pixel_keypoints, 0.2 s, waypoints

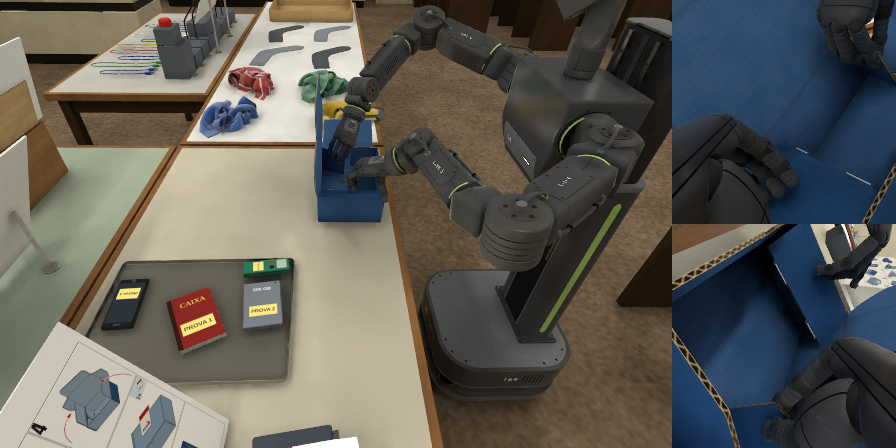R 13 -188 1122, -38 69 61, -9 63 -77, 0, tips 13 32 104, 18 43 106, 4 41 103, -10 41 100, -23 39 92. L 65 -89 965, -23 68 69, 89 44 -13, 66, tips 2 26 94, 17 -52 105, 3 -53 105, -10 -54 101, -24 -88 85. Base. Camera 642, 1 -76 -65

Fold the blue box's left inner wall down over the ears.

R519354506504404506503409506t504530483i498480490m500496498r500500500l500500500 L531394516535462511509447514t514495505i501498500m501500500r500500502l500500500 B500500500
